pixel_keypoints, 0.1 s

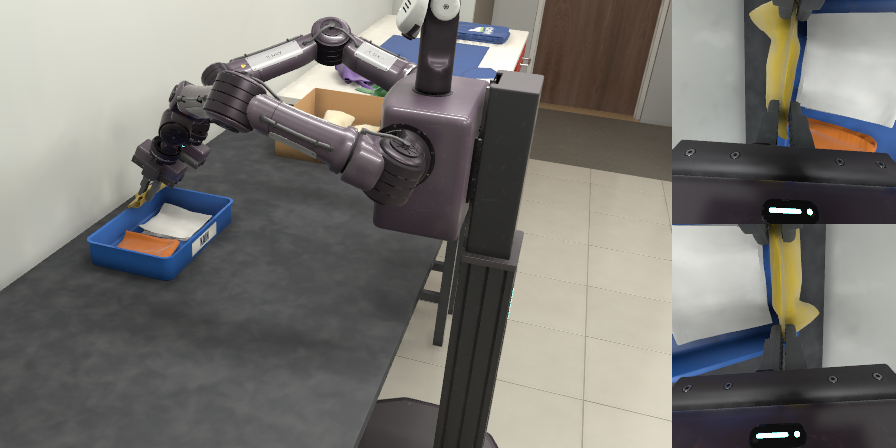R -409 -113 1817, -51 75 42, -82 -57 1, 3. L -439 -73 1733, -45 66 60, 82 57 -1, 11. Base. Camera 845, 6 -89 -45

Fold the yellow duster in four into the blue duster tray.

R363381500345443500339437500 L338407500326467499317458499
